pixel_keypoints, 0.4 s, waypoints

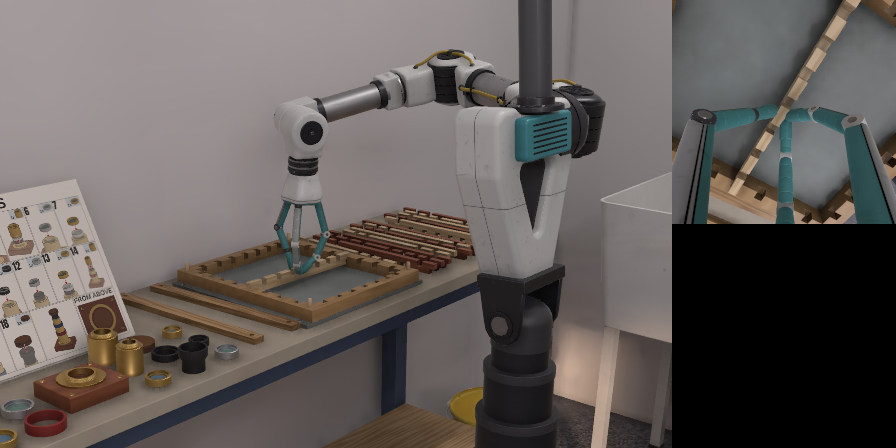R -74 90 2139, -5 94 33, 76 24 -60, 7, tips 0 -15 199, 4 6 197, -5 6 197. Base. Camera 689, 0 -97 -26

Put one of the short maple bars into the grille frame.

R465487501459569500466572502t500511497i493492496m507493497 B500500500
